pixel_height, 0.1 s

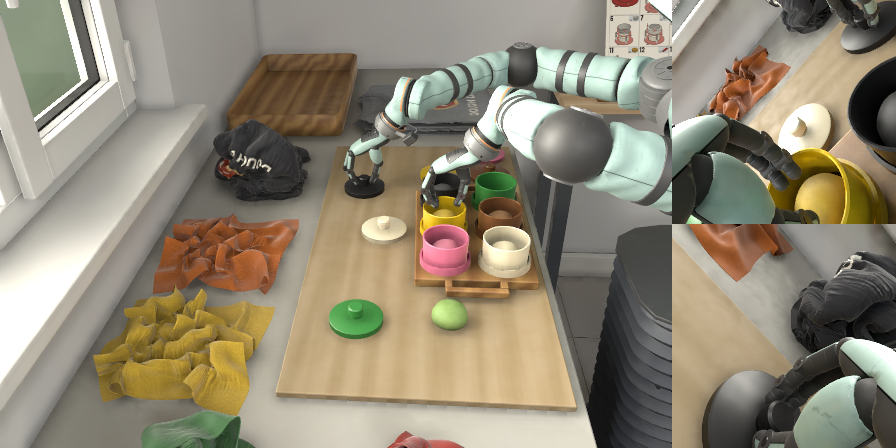R 29 654 1216, 0 100 0, -99 0 11, 18, tips 12 25 104, 20 55 105, 5 56 105. L 172 597 1016, 0 100 -1, 99 0 -11, 25, tips 13 -21 105, 20 -58 106, 6 -59 105. Base. Camera 690, -3 53 85, 100 5 0

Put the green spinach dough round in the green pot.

R365171054500500500485t500508498i499496499m500497499 L446193110500500500515t500511500i500490500m500490500 B500500500
